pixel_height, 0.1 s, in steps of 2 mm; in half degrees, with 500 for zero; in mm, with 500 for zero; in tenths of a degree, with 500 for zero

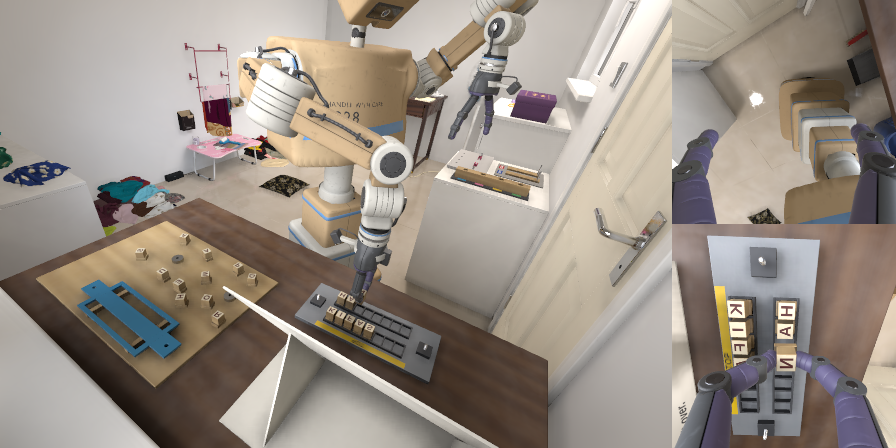R 104 484 486, -1 100 0, 46 0 89, 11, tips 0 -12 145, 0 15 146. L 385 203 836, 0 100 0, -84 0 -54, 126, tips 0 75 146, 0 -74 147. Base. Camera 1292, 5 54 84, 100 -10 0

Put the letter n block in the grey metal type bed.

R362293403500499499490t500529483i500457472 L469131545500500500500 B500500500
